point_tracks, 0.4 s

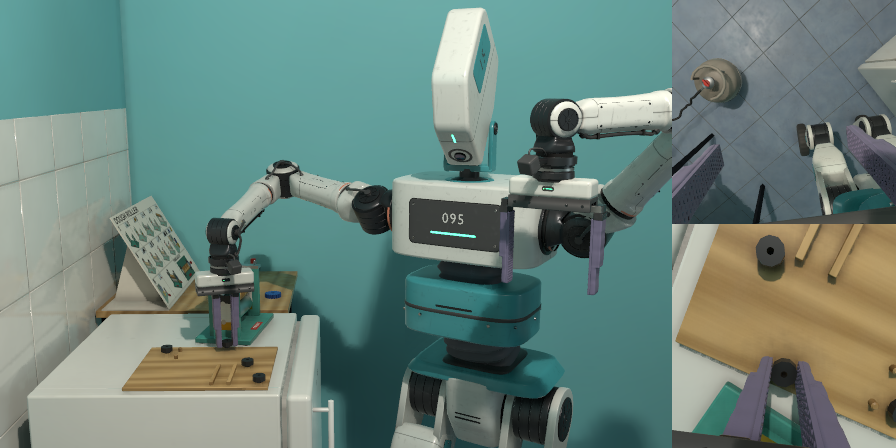R -254 271 1700, 1 98 18, -96 6 -28, 25. L 343 91 1180, 1 98 18, -83 -9 55, 128. Base. Camera 607, -1 -98 -18
0: (224.0, 289.8, 1.679)
1: (235.4, 338.6, 1.707)
2: (216.1, 340.6, 1.694)
10: (550.9, 205.8, 1.158)
11: (503.8, 273.2, 1.221)
12: (594.7, 285.5, 1.140)
base: (0.000, 0.000, 0.000)

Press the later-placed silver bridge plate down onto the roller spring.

0: (222.0, 251.1, 1.664)
1: (228.3, 301.4, 1.689)
2: (219.6, 302.2, 1.683)
10: (551.4, 205.6, 1.158)
11: (504.1, 273.0, 1.221)
12: (595.1, 285.5, 1.140)
